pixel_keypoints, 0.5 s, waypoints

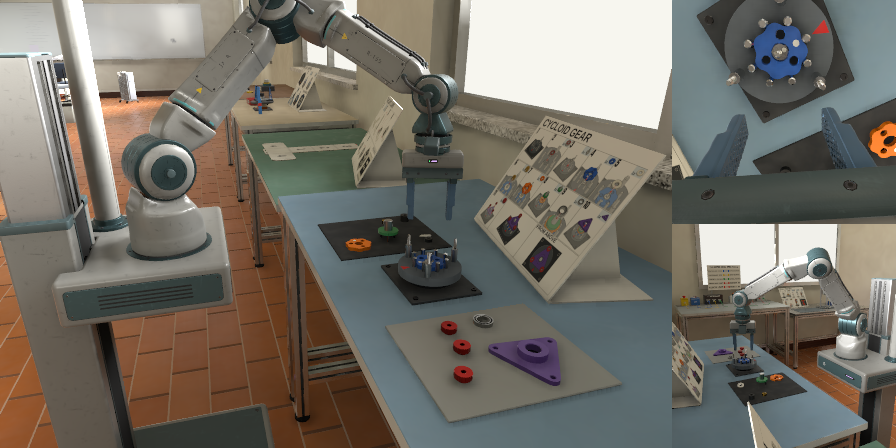R 183 -22 941, 1 95 31, -99 -3 13, 62. Base. Camera 441, -1 -93 -36

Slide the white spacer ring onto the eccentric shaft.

R583396713602471689569474667 B500500500
